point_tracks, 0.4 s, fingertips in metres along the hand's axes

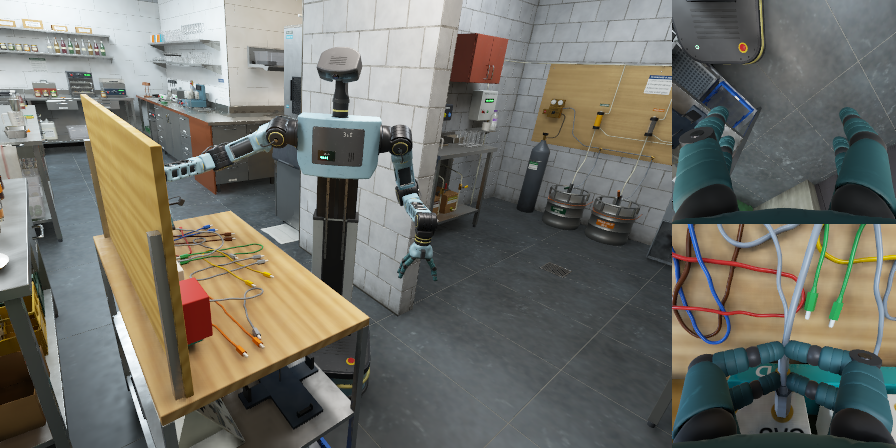R -637 39 1348, -2 91 41, 65 33 -69, 0, tips 18 -7 107, 19 7 108, -19 9 108, -19 -10 109. L 313 193 1402, -5 92 39, 100 7 -4, 112, tips 19 66 131, 19 -66 131, -19 -66 131, -19 66 131. Base. Camera 1540, 5 -92 -39
0: (157.4, 203.4, 1.298)
1: (162.3, 232.7, 1.355)
2: (164.1, 234.6, 1.341)
3 thumb: (0.018, -0.007, 0.107)
4 index: (0.019, 0.007, 0.108)
5 middle: (-0.019, 0.009, 0.108)
6 ring: (-0.019, -0.010, 0.109)
10: (420.7, 245.2, 1.355)
11: (433.5, 274.4, 1.399)
12: (399.1, 271.8, 1.404)
13 thumb: (0.019, 0.066, 0.131)
14 index: (0.019, -0.066, 0.131)
15 middle: (-0.019, -0.066, 0.131)
16 ring: (-0.019, 0.066, 0.131)
base: (0.000, 0.000, 0.000)

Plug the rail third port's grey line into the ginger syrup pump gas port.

0: (158.1, 203.4, 1.301)
1: (161.4, 231.0, 1.370)
2: (166.3, 236.3, 1.331)
3 thumb: (0.019, -0.027, 0.111)
4 index: (0.019, 0.029, 0.111)
5 middle: (-0.019, 0.028, 0.110)
6 ring: (-0.019, -0.027, 0.111)
10: (420.8, 245.2, 1.355)
11: (433.5, 274.3, 1.400)
12: (399.2, 271.8, 1.405)
